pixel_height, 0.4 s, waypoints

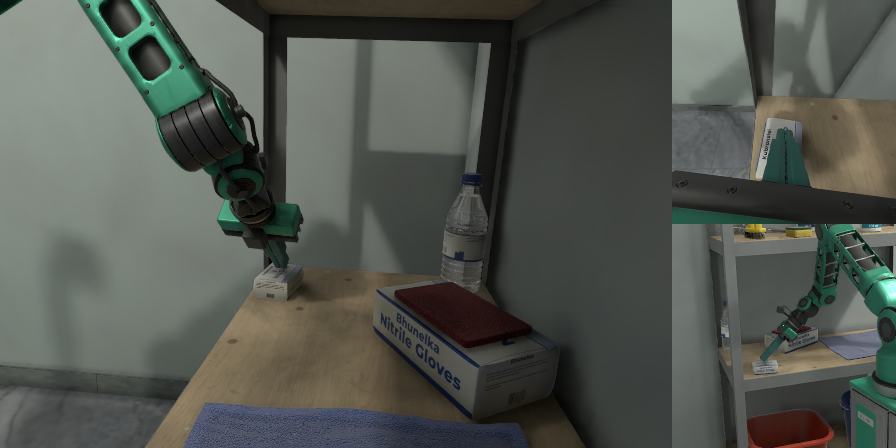R -95 286 813, 16 72 67, 97 0 -22, 1. Camera 347, 1 25 97, 100 -4 0

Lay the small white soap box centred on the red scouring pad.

R280259061500501500575
